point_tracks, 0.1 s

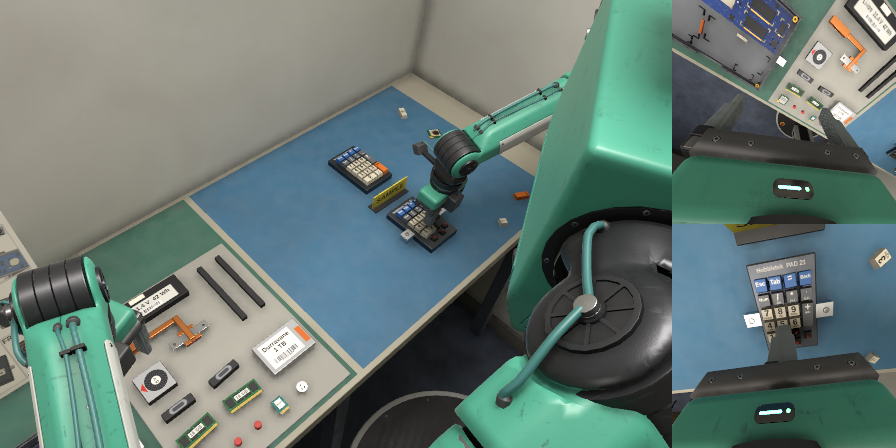R 210 -11 1202, -12 60 79, 71 -51 49, 0. L -290 210 704, -5 65 76, 39 -69 62, 110. Base. Camera 943, 6 -65 -76
0: (443.6, 182.8, 1.107)
1: (426.0, 220.3, 1.197)
2: (431.6, 215.8, 1.207)
10: (86.5, 338.4, 0.613)
11: (143.8, 342.1, 0.744)
12: (80.1, 428.6, 0.664)
base: (0.000, 0.000, 0.000)

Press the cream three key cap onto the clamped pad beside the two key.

0: (447.6, 174.5, 1.104)
1: (429.5, 213.7, 1.193)
2: (433.5, 208.3, 1.204)
10: (87.2, 339.2, 0.611)
11: (144.3, 342.8, 0.742)
12: (80.6, 429.5, 0.662)
